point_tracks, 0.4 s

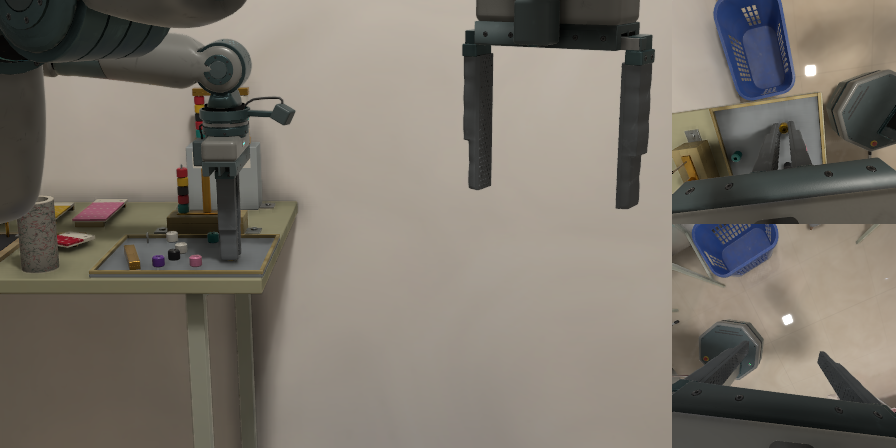R 186 -35 968, 2 97 24, 80 13 -59, 128. L -150 35 1595, 2 97 24, -7 25 -97, 16. Camera 1244, -2 -97 -25
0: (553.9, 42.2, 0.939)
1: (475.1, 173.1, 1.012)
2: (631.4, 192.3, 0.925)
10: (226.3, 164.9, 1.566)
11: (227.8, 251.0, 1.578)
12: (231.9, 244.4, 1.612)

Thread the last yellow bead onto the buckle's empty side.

0: (553.6, 42.1, 0.939)
1: (474.8, 172.9, 1.012)
2: (631.1, 192.1, 0.925)
10: (224.4, 115.4, 1.585)
11: (226.4, 200.4, 1.600)
12: (229.7, 195.8, 1.628)
